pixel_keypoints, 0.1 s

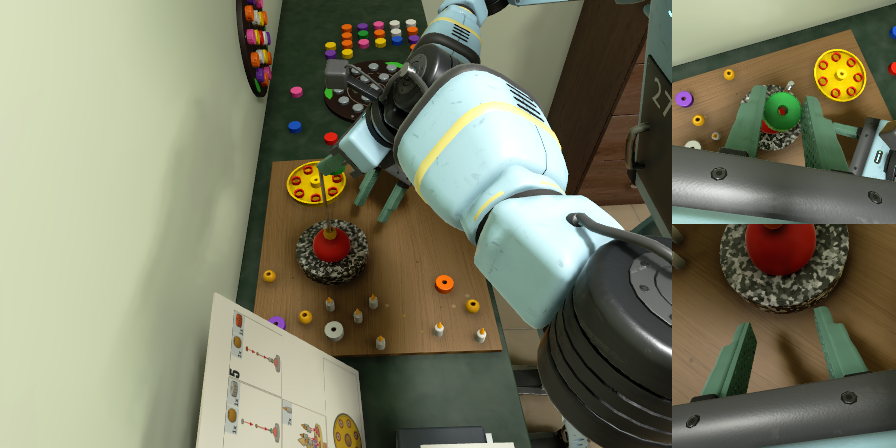R 66 -30 862, -44 85 29, -69 -53 50, 48. L -3 -92 658, -52 22 83, 52 -68 51, 29. Base. Camera 1535, -8 -64 -77

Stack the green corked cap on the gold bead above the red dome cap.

L547349503499393491491406514 B500500500
